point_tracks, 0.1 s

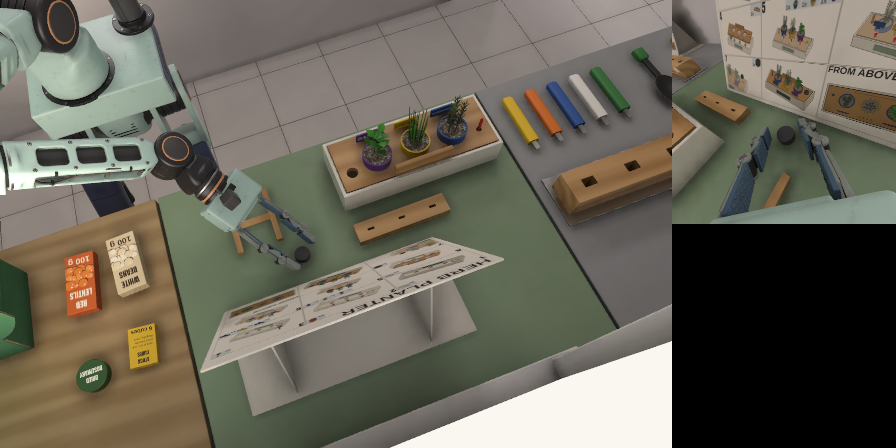R -74 46 925, 75 58 33, -48 81 -34, 48. Base. Camera 891, -5 -41 -91
0: (244.7, 210.4, 0.885)
1: (304.9, 232.7, 0.937)
2: (286.9, 262.5, 0.914)
base: (0.000, 0.000, 0.000)

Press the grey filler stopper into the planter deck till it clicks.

0: (244.5, 210.2, 0.885)
1: (304.8, 232.6, 0.936)
2: (286.7, 262.4, 0.913)
